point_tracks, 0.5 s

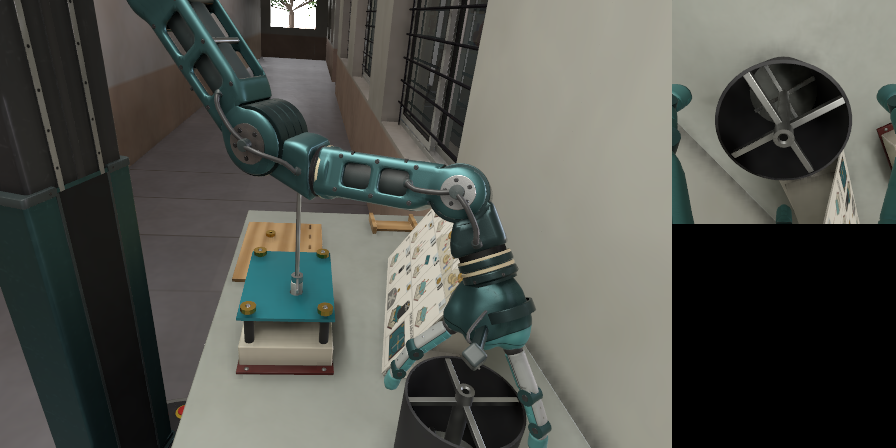R 166 202 534, -7 89 44, -54 -40 74, 148, tips 0 -96 145, 84 48 145, -84 49 144. Base. Camera 586, 6 -90 -44
0: (488.2, 306.4, 0.481)
1: (524.6, 434.6, 0.472)
2: (420.7, 342.5, 0.596)
3: (0.000, -0.096, 0.145)
4: (0.084, 0.048, 0.145)
5: (-0.084, 0.049, 0.144)
base: (0.000, 0.000, 0.000)

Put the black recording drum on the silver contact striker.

0: (480.9, 331.2, 0.497)
1: (516.4, 455.7, 0.488)
2: (416.8, 362.0, 0.612)
3: (0.000, -0.096, 0.146)
4: (0.082, 0.047, 0.146)
5: (-0.082, 0.048, 0.146)
